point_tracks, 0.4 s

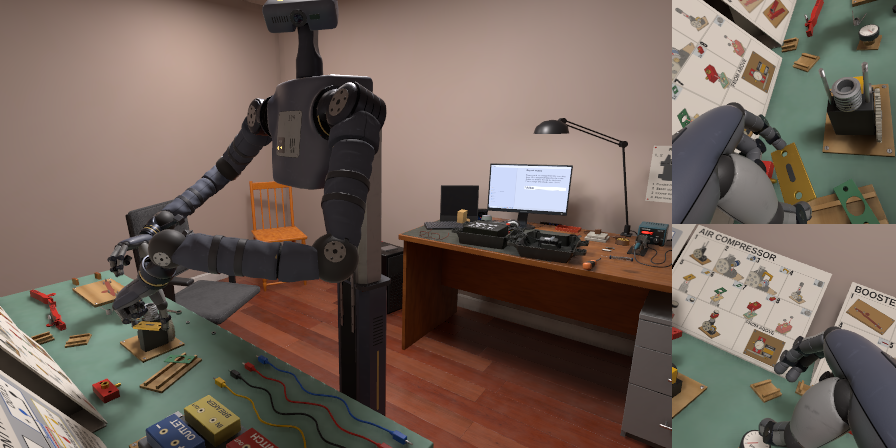R -585 140 1182, 7 92 -38, -53 -29 -80, 46, tips 15 16 124, 24 77 126, 7 77 126, -10 40 66, -21 39 60. L -404 214 897, 5 91 42, 98 2 -18, 39, tips 15 -10 124, 15 -82 125, 6 -45 62, -10 -43 56, -22 -42 51. Base. Camera 1383, -2 -97 -23
0: (133.6, 232.9, 1.227)
1: (139.4, 274.5, 1.209)
2: (117.8, 270.1, 1.156)
3: (0.015, 0.016, 0.124)
4: (0.024, 0.077, 0.126)
5: (0.007, 0.077, 0.126)
6: (-0.010, 0.040, 0.066)
7: (-0.021, 0.039, 0.060)
10: (133.3, 274.9, 0.847)
11: (160.0, 323.3, 0.892)
12: (135.5, 321.5, 0.903)
13: (0.015, -0.010, 0.124)
14: (0.015, -0.082, 0.125)
15: (0.006, -0.045, 0.062)
16: (-0.010, -0.043, 0.056)
17: (-0.022, -0.042, 0.051)
base: (0.000, 0.000, 0.000)

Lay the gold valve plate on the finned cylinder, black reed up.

0: (133.7, 232.9, 1.228)
1: (139.4, 274.5, 1.209)
2: (117.8, 270.0, 1.157)
5: (0.007, 0.078, 0.125)
10: (137.7, 246.1, 0.899)
11: (155.8, 291.1, 0.956)
12: (134.9, 294.2, 0.941)
13: (0.016, -0.022, 0.123)
14: (0.016, -0.069, 0.124)
17: (-0.021, -0.041, 0.051)
